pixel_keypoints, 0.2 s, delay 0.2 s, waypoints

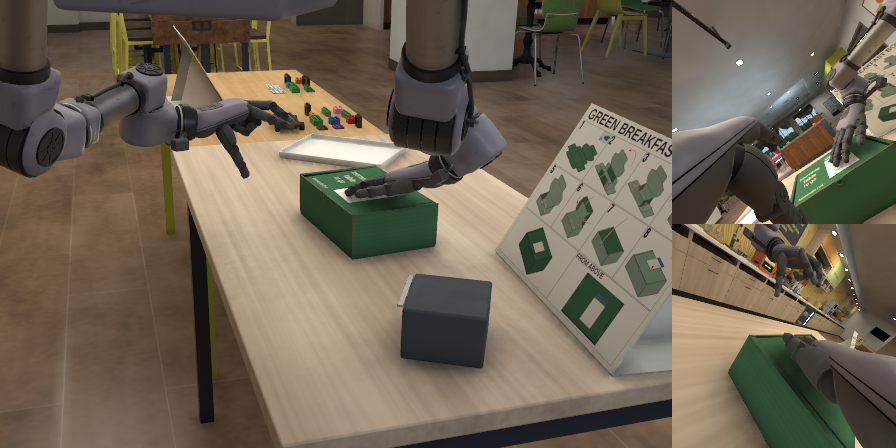R 101 1 1411, -20 88 43, -76 -42 50, 30, tips 56 104 74, 30 144 96, 5 155 100, -20 146 96, -44 121 87. L -127 -138 1431, 64 56 53, -64 76 -3, 96, tips 15 12 123, 26 -103 125, 5 -107 125, -11 -40 66, -27 -38 59. Base. Camera 1345, 1 -94 -35

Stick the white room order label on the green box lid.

R575384478570488478550472477t500500500i500500500m500497503r501498502l500501498 L381320500t500499500i500499500m500500500r500500499l500500500 B500500500
